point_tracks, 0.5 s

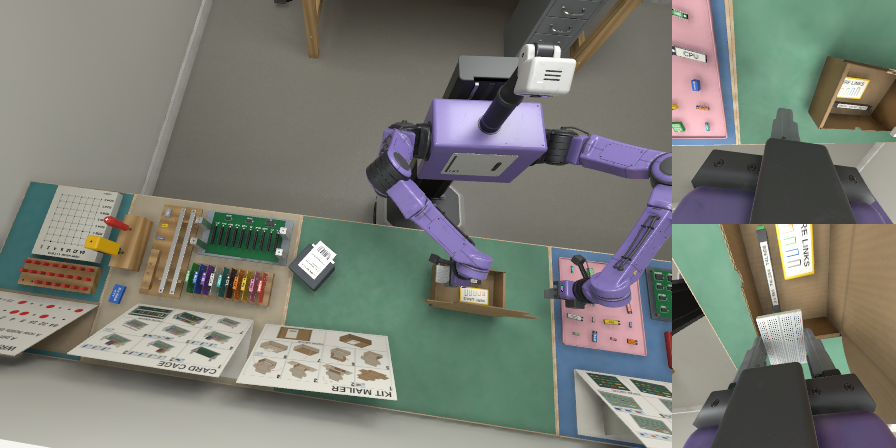R 369 165 1115, 1 28 96, -14 95 -28, 54. L 666 219 1076, -15 26 95, -97 -20 -10, 0. Base. Camera 1243, -2 -29 -96
0: (461.8, 268.1, 1.000)
1: (449.4, 262.7, 1.125)
2: (448.5, 285.4, 1.105)
10: (580.4, 290.4, 0.961)
11: (545.4, 292.6, 1.075)
12: (551.2, 293.7, 1.077)
base: (0.000, 0.000, 0.000)

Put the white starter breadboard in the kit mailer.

0: (494.0, 283.6, 1.028)
1: (479.1, 277.7, 1.152)
2: (478.3, 298.6, 1.133)
10: (580.5, 290.4, 0.961)
11: (545.4, 292.6, 1.075)
12: (551.3, 293.7, 1.077)
